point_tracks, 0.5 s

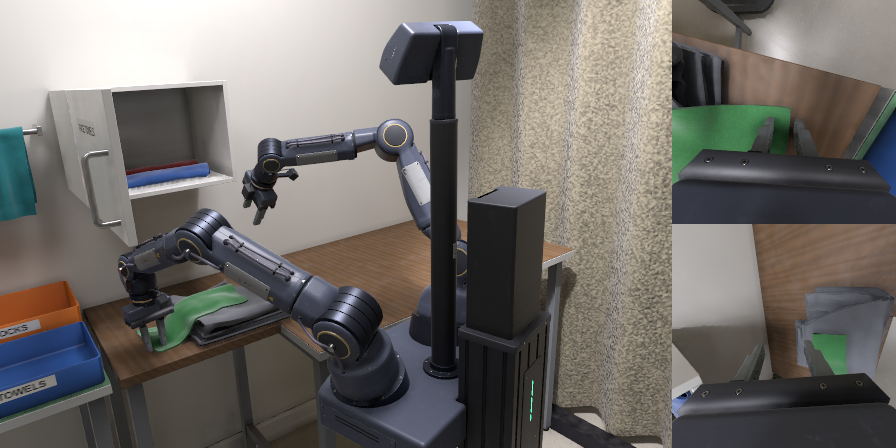R -238 -33 1461, -33 63 70, 50 75 -44, 56. L -464 308 1329, 10 94 31, -73 28 -63, 28. Base. Camera 665, -6 -96 -28
0: (260.8, 182.4, 1.376)
1: (245.5, 201.8, 1.477)
2: (257.0, 221.4, 1.444)
10: (145.2, 300.5, 1.291)
11: (146.1, 346.3, 1.314)
12: (163.8, 338.3, 1.344)
base: (0.000, 0.000, 0.000)

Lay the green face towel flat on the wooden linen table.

0: (260.8, 182.4, 1.376)
1: (245.5, 201.8, 1.477)
2: (256.9, 221.4, 1.444)
10: (145.5, 302.8, 1.293)
11: (146.3, 348.5, 1.315)
12: (164.0, 340.5, 1.346)
